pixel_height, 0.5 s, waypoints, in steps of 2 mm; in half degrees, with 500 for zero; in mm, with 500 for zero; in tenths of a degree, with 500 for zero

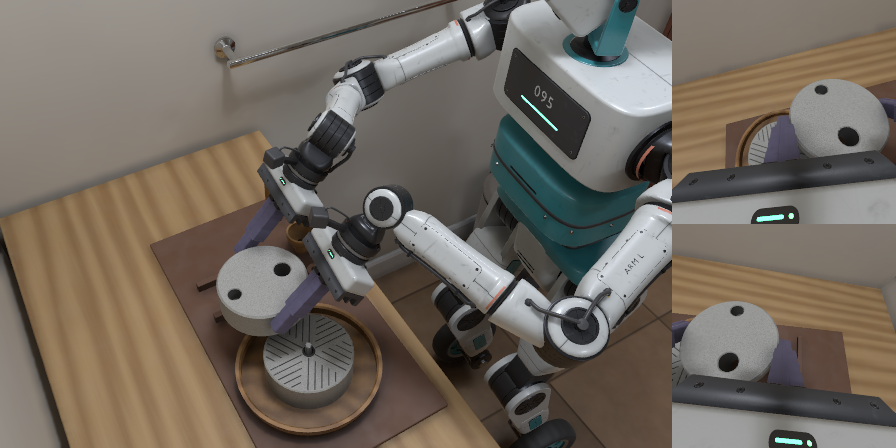R -144 883 742, -58 77 -27, -46 -3 89, 0. L -71 882 588, -61 73 -30, -41 3 91, 0. Base. Camera 1869, 1 74 67, 100 -2 0

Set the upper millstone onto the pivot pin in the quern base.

R283285503495486501500 L321342503503499503500
